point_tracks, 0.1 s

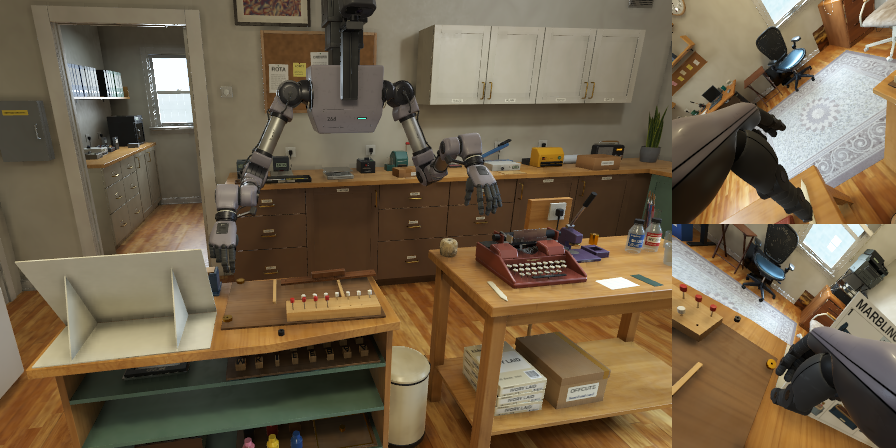R -319 130 1227, 0 95 31, 8 31 -95, 18, tips 15 31 124, 22 64 126, 5 63 125, -11 40 66, -27 38 60. L 468 -58 1350, 1 95 30, -19 -29 94, 96, tips 15 12 123, 26 -105 124, 5 -106 125, -16 -106 122, -40 -102 103. Base. Camera 1478, -1 -95 -30
0: (227.2, 228.2, 1.190)
1: (231.5, 263.0, 1.245)
2: (229.4, 268.0, 1.209)
3: (0.015, 0.031, 0.124)
4: (0.022, 0.064, 0.126)
5: (0.005, 0.063, 0.125)
6: (-0.011, 0.040, 0.066)
7: (-0.027, 0.038, 0.060)
10: (477.9, 170.2, 1.314)
11: (465.9, 201.5, 1.405)
12: (483.6, 210.3, 1.296)
13: (0.015, 0.012, 0.123)
14: (0.026, -0.105, 0.124)
15: (0.005, -0.106, 0.125)
16: (-0.016, -0.106, 0.122)
17: (-0.040, -0.102, 0.103)
base: (0.000, 0.000, 0.000)

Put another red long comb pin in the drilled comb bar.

0: (244.1, 229.7, 1.179)
1: (247.0, 264.8, 1.233)
2: (246.8, 269.8, 1.198)
3: (0.015, 0.030, 0.124)
4: (0.022, 0.063, 0.125)
6: (-0.011, 0.040, 0.065)
7: (-0.027, 0.038, 0.059)
10: (478.1, 170.2, 1.314)
11: (466.0, 201.5, 1.404)
12: (483.7, 210.2, 1.296)
base: (0.000, 0.000, 0.001)
